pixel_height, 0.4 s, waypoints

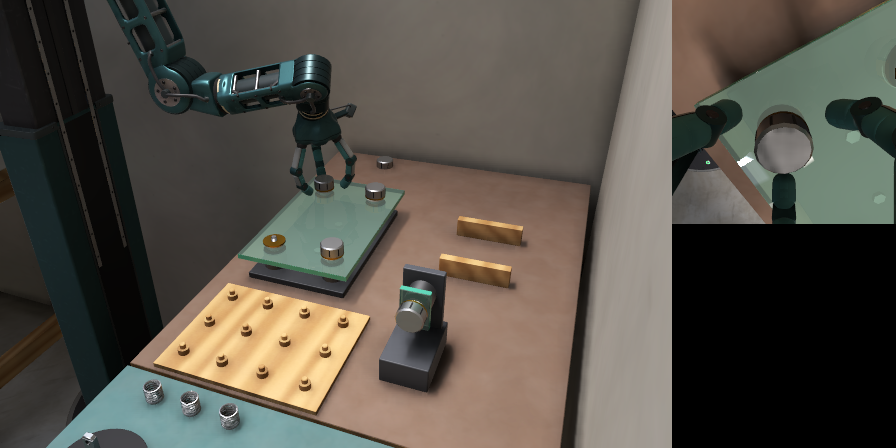R -40 544 1105, 10 99 -1, 18 -3 -98, 65, tips 0 -41 152, 35 20 153, -35 20 152. Base. Camera 619, -2 51 86, 100 3 0

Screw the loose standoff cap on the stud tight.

R323179075500500500490t500505500i496497500m504498500 B500500500
